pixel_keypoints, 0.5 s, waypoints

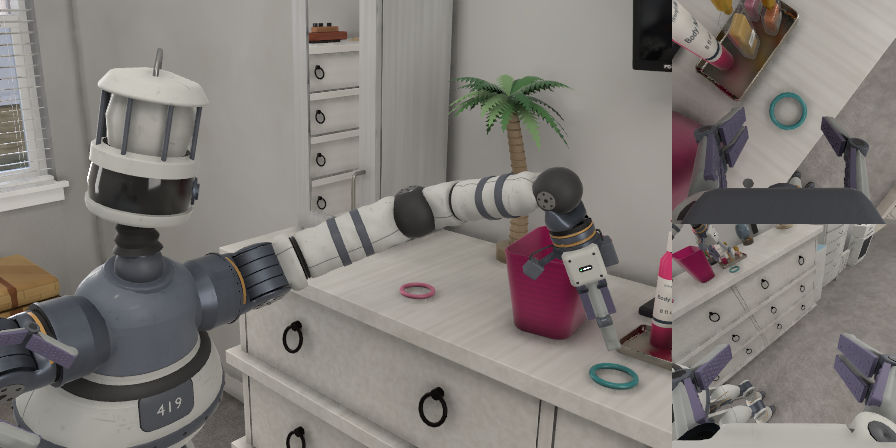R -268 171 673, 81 50 29, 3 46 -89, 120. L 411 155 1083, 40 88 26, -17 35 -92, 93. Camera 564, -1 -95 -30

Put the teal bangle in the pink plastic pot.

L752618512785745513771686512
